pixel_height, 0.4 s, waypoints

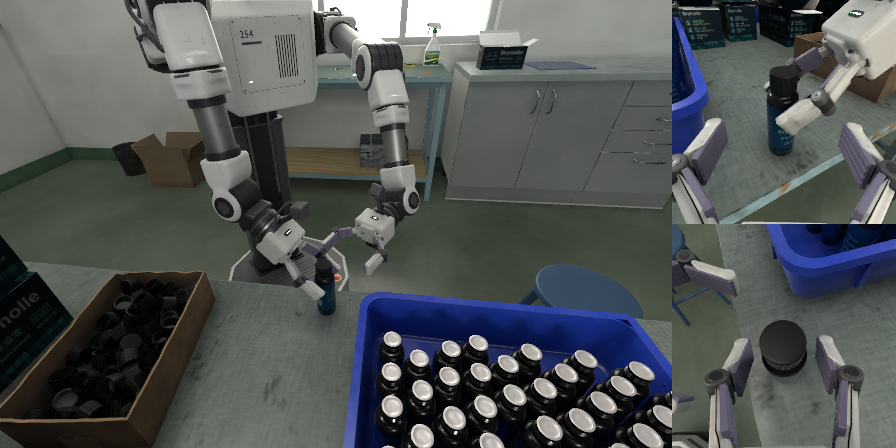R -36 408 415, 70 64 -31, -41 0 -91, 58. L 1 398 461, -63 14 -76, -77 0 64, 96. Camera 489, -2 56 83, 100 4 0

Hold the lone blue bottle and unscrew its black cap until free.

R322273095500500500499 L343258091
